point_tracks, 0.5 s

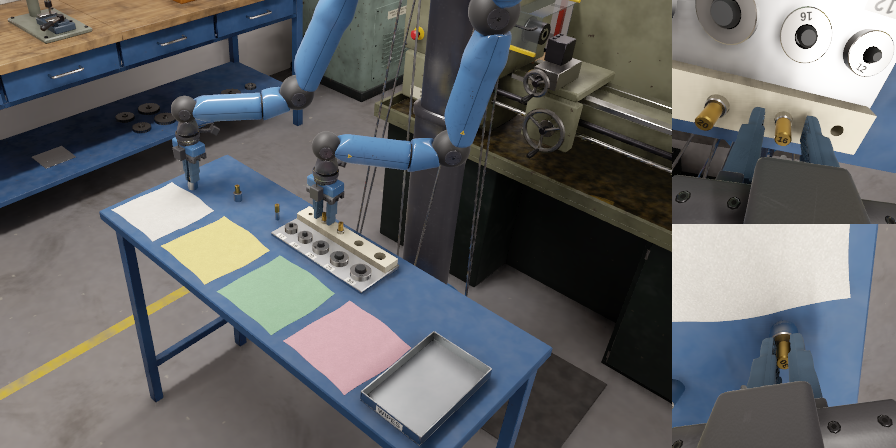R -432 -143 2025, -3 80 60, -76 -41 51, 13. L -31 -21 1858, -3 80 60, -76 -41 51, 36. Base. Camera 1141, 3 -80 -59
0: (187.4, 140.6, 1.954)
1: (194.9, 177.6, 2.017)
2: (187.7, 173.5, 2.033)
10: (324.5, 178.9, 1.787)
11: (316.1, 211.4, 1.872)
12: (331.3, 219.5, 1.844)
base: (0.000, 0.000, 0.000)

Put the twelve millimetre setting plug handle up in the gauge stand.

0: (187.3, 140.9, 1.954)
1: (193.4, 177.0, 2.020)
2: (189.1, 174.6, 2.030)
10: (314.6, 164.1, 1.771)
11: (306.9, 197.7, 1.857)
12: (321.9, 205.6, 1.828)
